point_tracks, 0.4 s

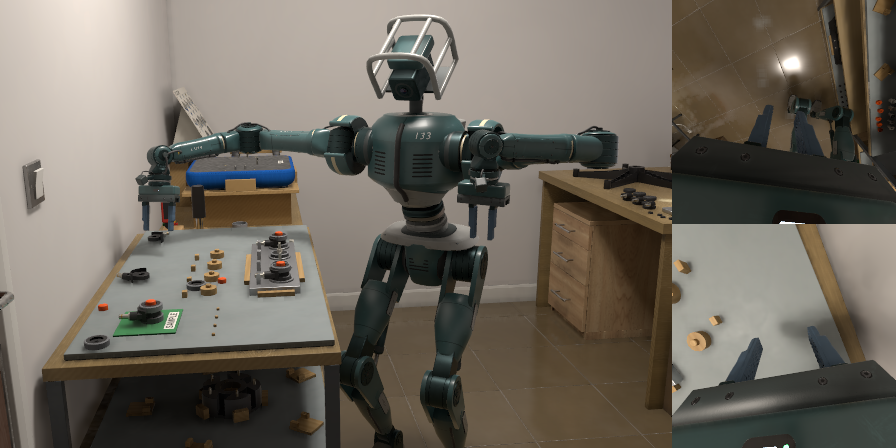R -521 9 2034, -2 100 -1, -99 -1 14, 64. L 340 22 1613, 2 97 25, -87 -11 48, 31. Base. Camera 585, -2 -97 -24
0: (158.3, 185.1, 2.035)
1: (171.3, 226.1, 2.028)
2: (143.9, 225.7, 2.040)
10: (483.0, 182.0, 1.582)
11: (470.5, 231.3, 1.625)
12: (491.7, 233.8, 1.601)
base: (0.000, 0.000, 0.000)

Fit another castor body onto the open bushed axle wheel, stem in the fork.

0: (153.5, 183.5, 2.123)
1: (166.0, 222.8, 2.116)
2: (139.7, 222.5, 2.127)
10: (483.1, 182.0, 1.582)
11: (470.6, 231.3, 1.625)
12: (491.8, 233.9, 1.601)
